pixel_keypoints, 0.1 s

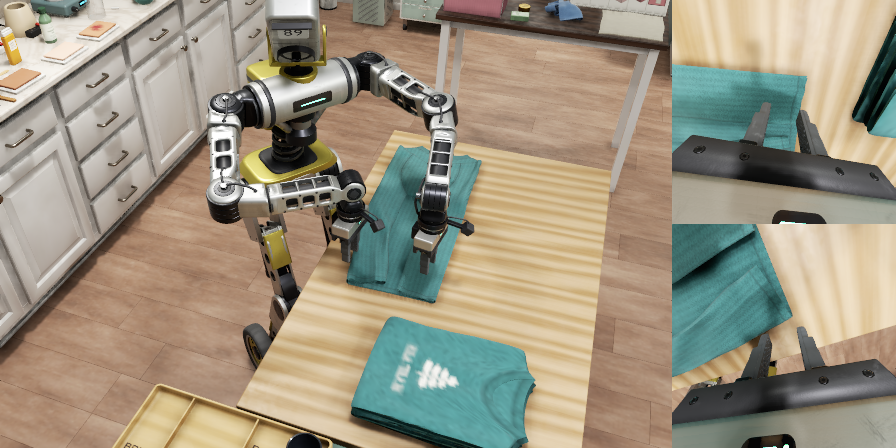R 36 70 1695, 1 77 64, -47 57 -67, 36. L 229 99 1664, 1 76 65, -47 57 -67, 36. Base. Camera 2048, -1 -77 -64

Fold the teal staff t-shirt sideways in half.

R520491510524535510515555510 L590514504583578503590557504 B500500500
